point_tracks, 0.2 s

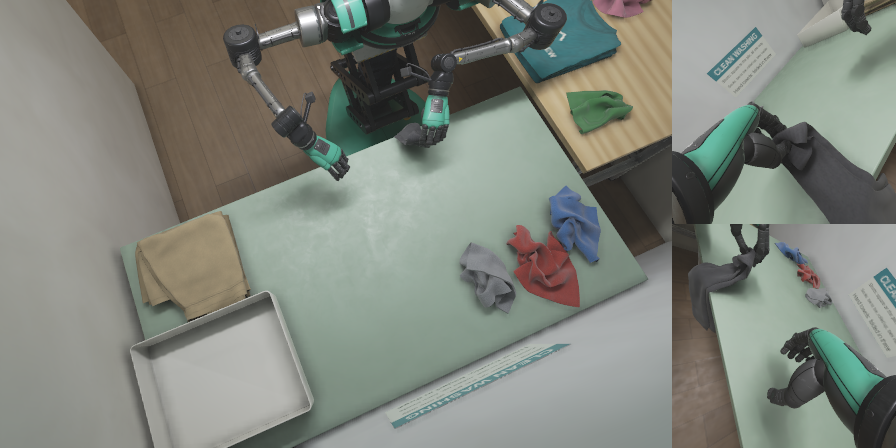R -17 -180 1187, 2 28 96, 93 35 -12, 60, tips 15 9 124, 21 84 126, 4 84 125, -12 85 122, -27 87 109. L 269 -261 1230, -3 55 84, 12 -83 54, 0, tips 16 -48 120, 21 -63 126, 4 -61 125, -12 -54 122, -27 -56 109. Base. Camera 1206, -2 -29 -96
0: (327.8, 143.3, 1.072)
1: (317.0, 157.9, 1.192)
2: (341.9, 166.8, 1.182)
3: (0.015, 0.009, 0.124)
4: (0.021, 0.084, 0.126)
5: (0.004, 0.084, 0.125)
6: (-0.012, 0.085, 0.122)
7: (-0.027, 0.087, 0.109)
10: (431.5, 107.4, 1.129)
11: (422.5, 135.8, 1.235)
12: (422.5, 140.5, 1.224)
13: (0.016, -0.048, 0.120)
14: (0.021, -0.063, 0.126)
15: (0.004, -0.061, 0.125)
16: (-0.012, -0.054, 0.122)
17: (-0.027, -0.056, 0.109)
base: (0.000, 0.000, 0.000)

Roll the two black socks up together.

5: (0.004, 0.085, 0.125)
6: (-0.012, 0.084, 0.122)
7: (-0.027, 0.086, 0.109)
10: (434.2, 117.4, 1.131)
11: (425.2, 144.4, 1.238)
12: (425.4, 149.2, 1.227)
13: (0.019, -0.068, 0.109)
14: (0.020, -0.041, 0.117)
15: (0.005, -0.052, 0.122)
16: (-0.012, -0.055, 0.122)
